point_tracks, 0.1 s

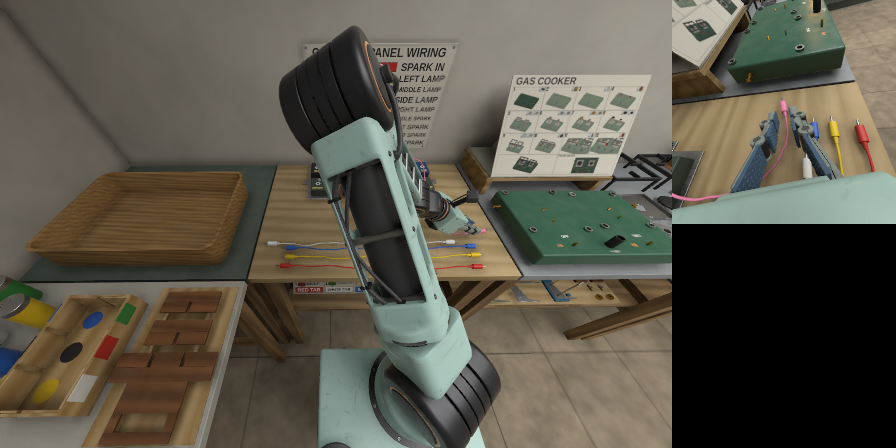R 407 7 676, 80 24 55, 21 75 -63, 21. Base. Camera 565, 0 -65 -76
0: (449.4, 215.0, 0.610)
1: (466.0, 220.3, 0.689)
2: (474.0, 230.5, 0.663)
base: (0.000, 0.000, 0.000)

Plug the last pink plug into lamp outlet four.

0: (456.9, 216.5, 0.622)
1: (472.2, 221.4, 0.702)
2: (480.3, 231.4, 0.676)
